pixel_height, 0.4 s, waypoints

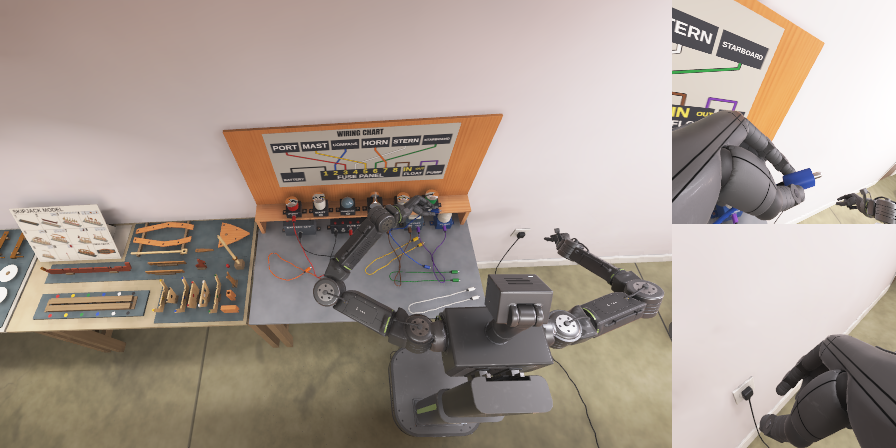R 855 1441 726, -33 81 48, 91 14 39, 12, tips 13 22 105, 13 57 106, 5 36 62, -9 33 56, -18 33 50. L 266 1051 646, 90 39 -19, -20 0 -98, 3, tips 12 -27 104, 13 -48 105, 6 -37 52, -9 -36 47, -18 -35 43. Base. Camera 1538, -6 87 50, 100 6 0

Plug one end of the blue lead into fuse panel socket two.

R549237097500500500501t500500500i500500500m500500500r500500500l500500500 L443177679498484483497t503478491i504521490m500500501r500500500l500500500 B500500500
